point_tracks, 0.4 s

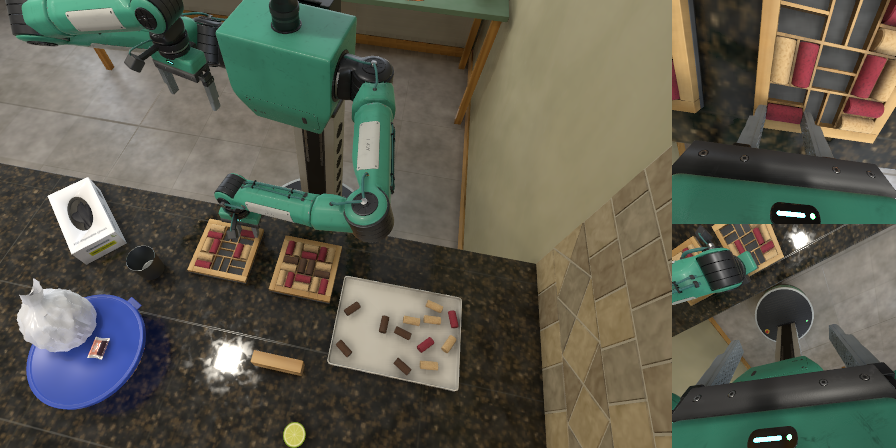R -330 -298 877, 0 50 87, -89 -40 22, 110. L -268 22 1149, -2 51 86, -98 -19 9, 44. Base. Camera 1049, 0 -50 -87
0: (174.1, 48.5, 0.773)
1: (216.0, 104.0, 0.862)
2: (170.8, 86.0, 0.891)
10: (238.7, 209.0, 1.046)
11: (236.7, 228.4, 1.152)
12: (256.9, 232.3, 1.146)
base: (0.000, 0.000, 0.000)

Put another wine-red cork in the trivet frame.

10: (238.7, 209.7, 1.048)
11: (234.4, 228.6, 1.154)
12: (259.2, 233.4, 1.147)
